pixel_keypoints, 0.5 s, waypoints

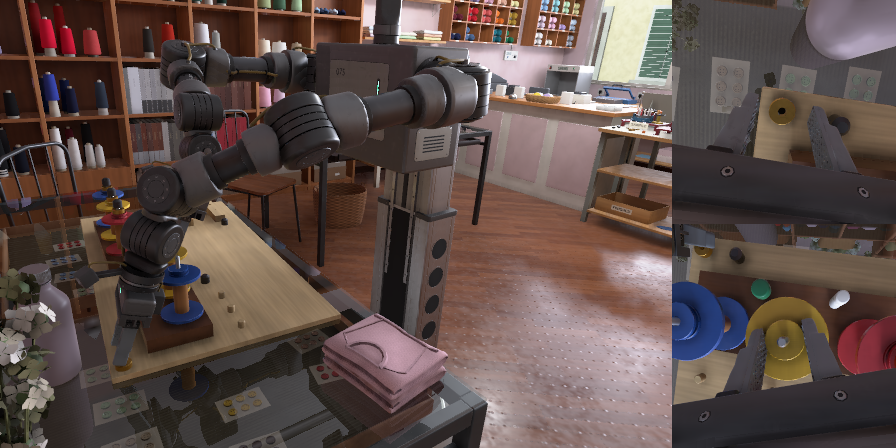R -350 45 952, -33 94 -3, -78 -26 57, 34. L -370 212 790, -34 92 19, -45 -34 83, 48. Base. Camera 548, 4 -93 -36

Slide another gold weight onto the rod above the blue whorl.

R349450501333535511327531491 L304609511285684511288718511 B500500499
